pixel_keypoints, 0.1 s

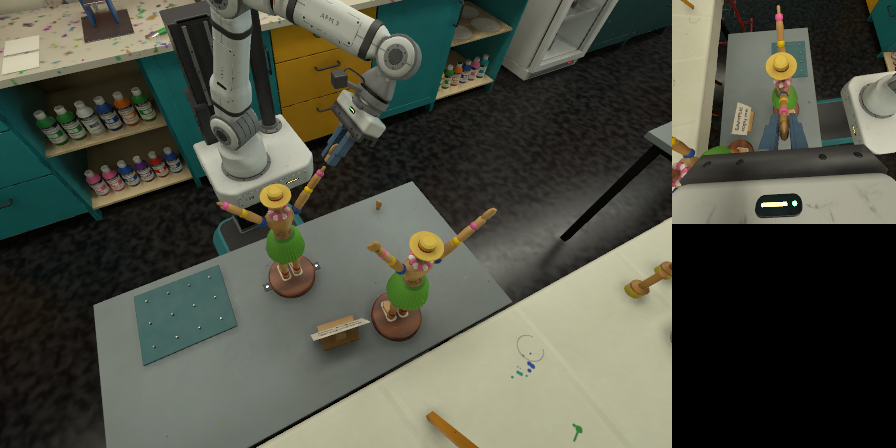R -11 -141 708, -55 68 49, -46 -73 50, 14. Base. Camera 1662, 1 -57 -82

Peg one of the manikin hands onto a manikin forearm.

R528330512495406512491397502 B500500500
